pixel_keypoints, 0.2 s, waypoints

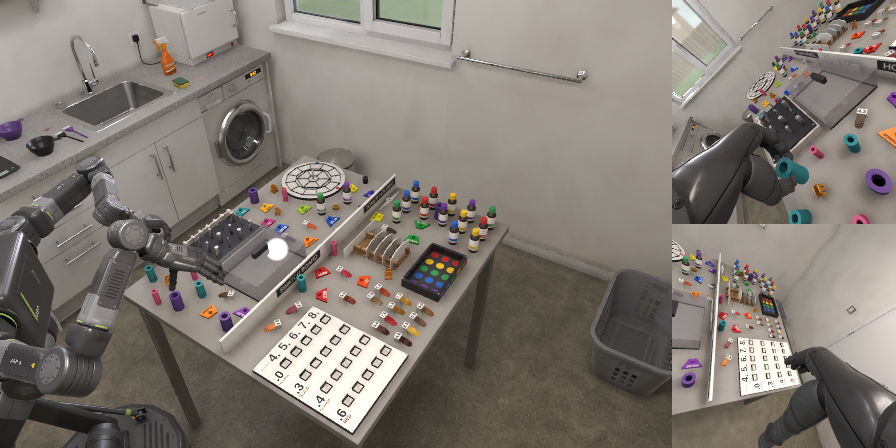R -348 141 1302, 7 77 63, 96 -23 18, 96, tips 15 -12 123, 21 106 124, 4 106 125, -13 107 122, -28 104 102. L -582 68 1736, 7 77 64, -70 49 -52, 19, tips 15 -29 124, 24 -62 125, 6 -64 125, -10 -42 56, -22 -42 51. Base. Camera 1313, -6 -77 -63

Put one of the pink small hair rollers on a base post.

R353534500341595500387578500 L317489499324533501331528497t501485495i499507498m500508497r500500500l501501501 B498507495
